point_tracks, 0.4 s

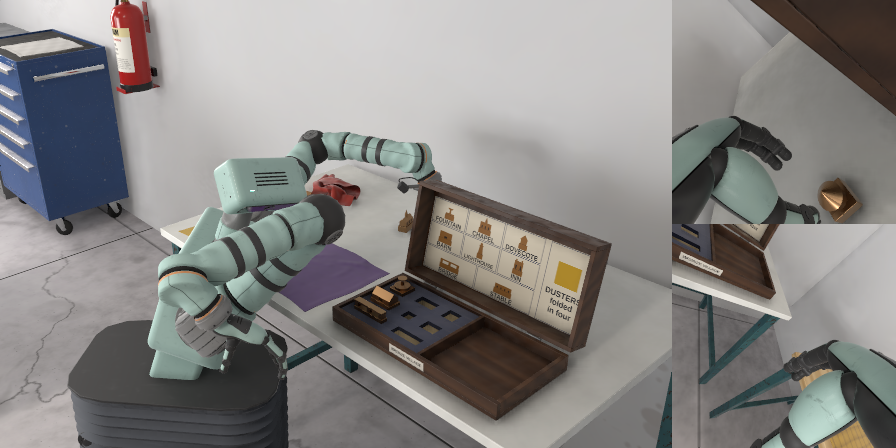R -140 245 1271, 2 90 43, 99 2 -10, 81, tips 13 -10 103, 18 89 104, 3 90 105. L 283 13 1931, 2 90 43, -89 -18 42, 48, tips 13 -9 104, 18 -70 106, 3 -70 105. Base. Camera 953, -3 -90 -43
0: (246.5, 307.4, 1.219)
1: (222.7, 366.7, 1.276)
2: (281.3, 369.1, 1.266)
3: (0.013, -0.010, 0.103)
4: (0.018, 0.089, 0.104)
5: (0.003, 0.090, 0.105)
10: (447.3, 185.0, 1.879)
11: (432.6, 225.7, 1.945)
12: (457.9, 230.6, 1.917)
13: (0.013, -0.009, 0.104)
14: (0.018, -0.070, 0.106)
15: (0.003, -0.070, 0.105)
base: (0.000, 0.000, 0.000)

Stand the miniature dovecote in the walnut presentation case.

0: (246.3, 307.4, 1.219)
1: (222.5, 366.6, 1.276)
2: (281.0, 369.0, 1.266)
10: (446.5, 189.3, 1.882)
11: (432.2, 229.9, 1.949)
12: (457.3, 234.7, 1.920)
